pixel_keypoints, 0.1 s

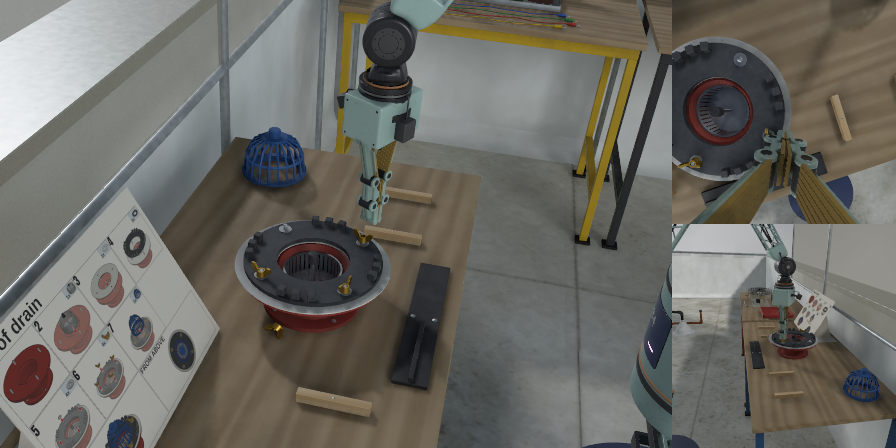R 66 -24 1454, -7 83 56, 65 -39 65, 0. Base. Camera 931, 5 -83 -55

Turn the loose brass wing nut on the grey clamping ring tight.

R540403506531490505538484505 B500500500
